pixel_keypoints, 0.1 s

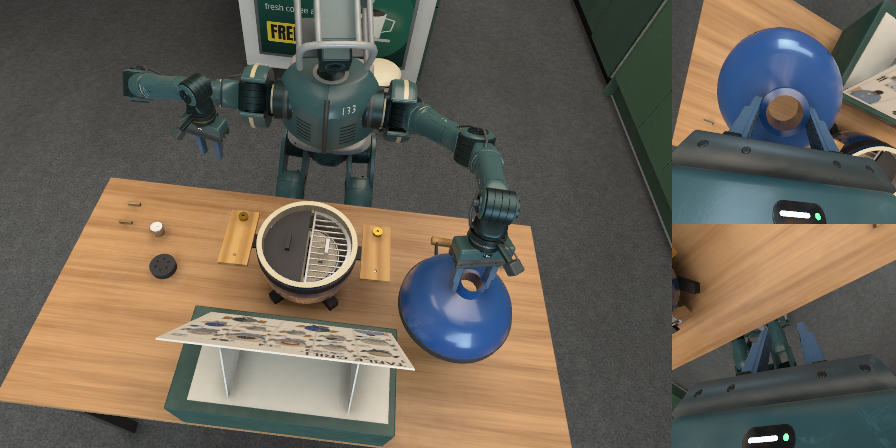R -344 -200 1169, -6 56 83, -94 -31 15, 38. L 283 125 893, -3 75 66, -99 5 -11, 59. Base. Camera 1879, 5 -55 -83

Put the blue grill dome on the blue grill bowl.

R367340501385394501367385501 L634489463604559464636556464 B500500500
